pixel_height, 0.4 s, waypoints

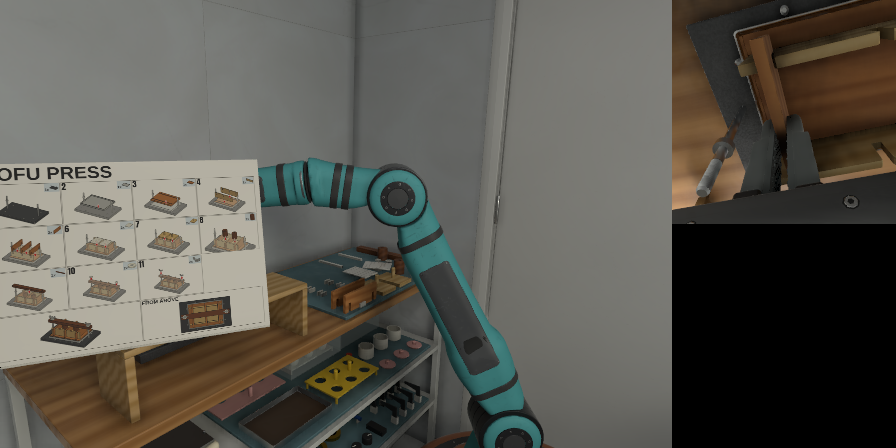R -422 391 936, 0 100 0, 64 0 77, 7. Base. Camera 489, 0 22 98, 100 -1 0

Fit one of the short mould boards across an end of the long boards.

R148306078500500500493 B500500500
